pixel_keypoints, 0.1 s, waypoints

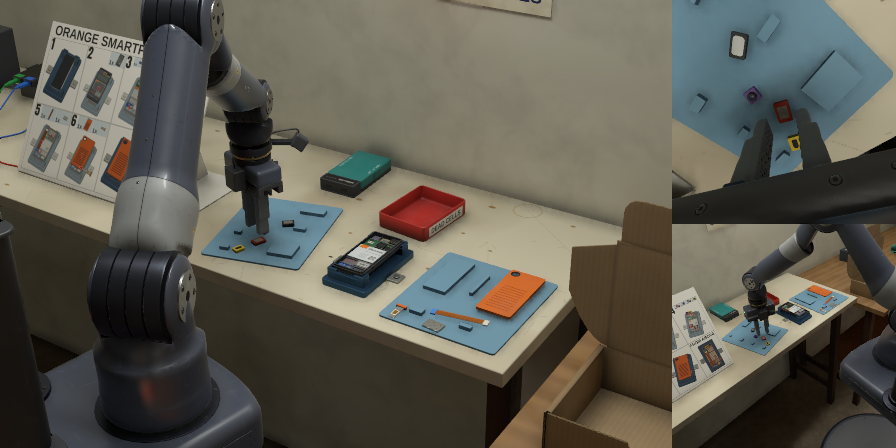R -134 -3 1903, 4 87 49, 58 38 -72, 25. Camera 963, -4 -87 -49

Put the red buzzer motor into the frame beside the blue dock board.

R416403501414491501428506501
